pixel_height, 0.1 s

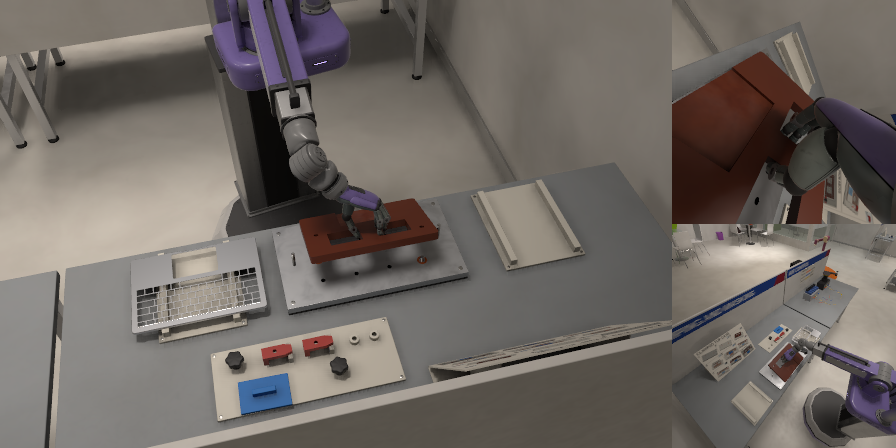R 24 1192 986, 10 91 -41, 97 0 24, 34, tips 16 25 122, 22 73 123, 4 74 123, -12 74 120, -26 69 108. Base. Camera 1283, -3 76 65, 100 4 0

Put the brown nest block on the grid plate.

R366236081513500504485t501536483i498475494m500489497r500493499l500500500 B500500500
